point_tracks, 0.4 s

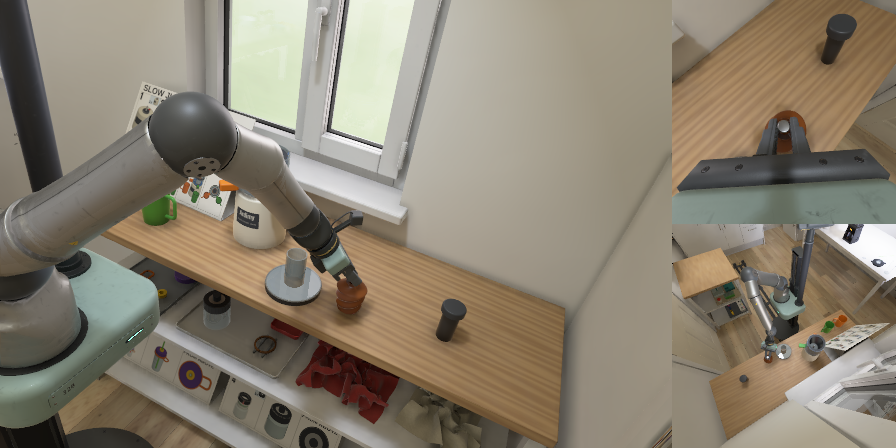R 40 118 1024, 49 59 64, 32 56 -76, 17. Camera 749, 14 -83 -54
0: (325.8, 245.6, 0.947)
1: (349.9, 270.3, 1.038)
2: (355.7, 280.9, 1.010)

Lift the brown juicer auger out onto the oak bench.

0: (325.1, 249.5, 0.952)
1: (350.5, 276.1, 1.036)
2: (353.7, 282.0, 1.021)
